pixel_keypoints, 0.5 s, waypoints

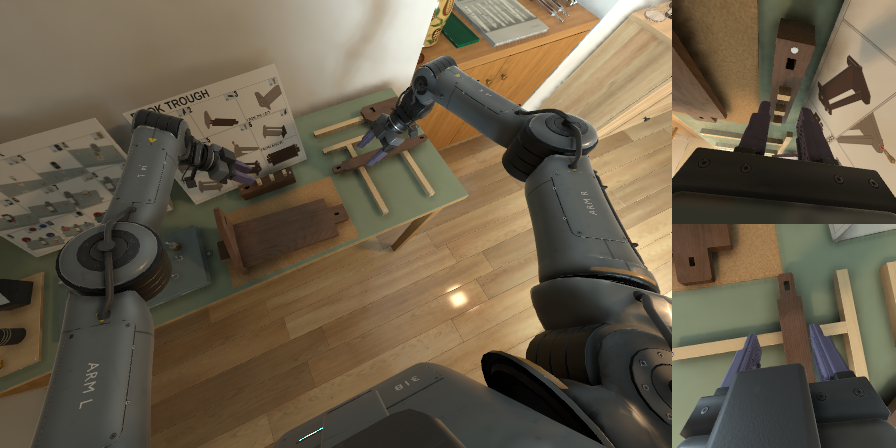R 102 -236 747, -56 43 70, -39 -89 23, 62. L -277 -155 705, 47 12 87, -39 -86 33, 34. Base. Camera 702, 0 -36 -93

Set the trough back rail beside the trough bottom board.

R558342523539398512527372522 L375405500 B500500500
